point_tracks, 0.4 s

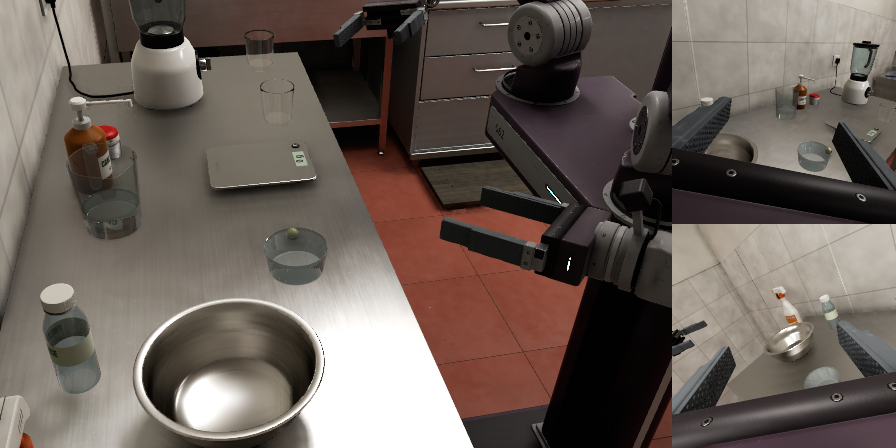R 59 -334 1250, -45 57 -69, -87 -9 49, 110. L 161 -13 826, -84 -27 46, 53 -33 78, 110. Camera 786, 2 -81 -59
0: (394.6, 11.8, 1.332)
1: (401.4, 34.5, 1.218)
2: (336.7, 37.6, 1.282)
10: (573.5, 241.2, 0.770)
11: (491.6, 195.5, 0.876)
12: (449.3, 230.9, 0.775)

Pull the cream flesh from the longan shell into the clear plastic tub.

0: (386.6, 15.3, 1.332)
1: (389.4, 41.2, 1.226)
2: (336.4, 44.7, 1.277)
10: (566.3, 244.0, 0.777)
11: (483.4, 200.1, 0.875)
12: (447.4, 228.4, 0.790)
